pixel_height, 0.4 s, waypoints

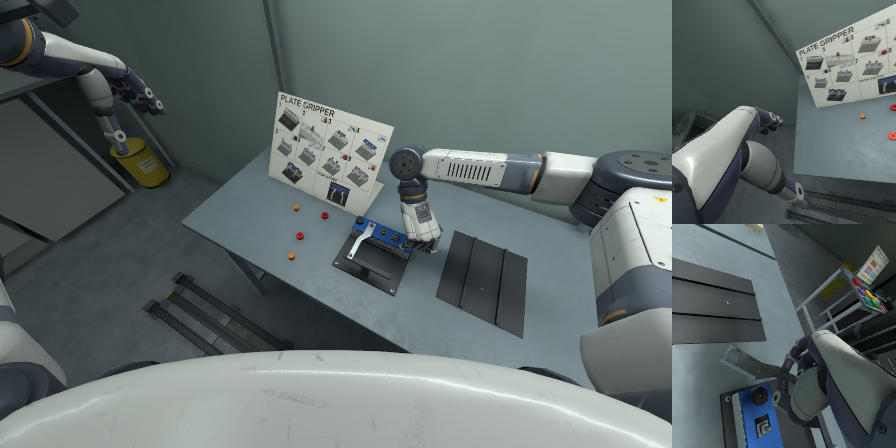R 212 514 299, 0 100 -1, 36 -1 -93, 2, tips 18 34 106, 19 58 108, 6 45 63, -10 42 56, -22 42 51. L -331 214 354, 0 100 0, -1 0 -100, 96, tips 15 12 123, 21 -106 124, 4 -106 125, -13 -107 122, -28 -104 102. Camera 627, 0 82 58, 100 0 0

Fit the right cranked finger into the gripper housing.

R401248128498429499498t501508497i501492495m500500500r500500500l501499501 L139125413500500500500
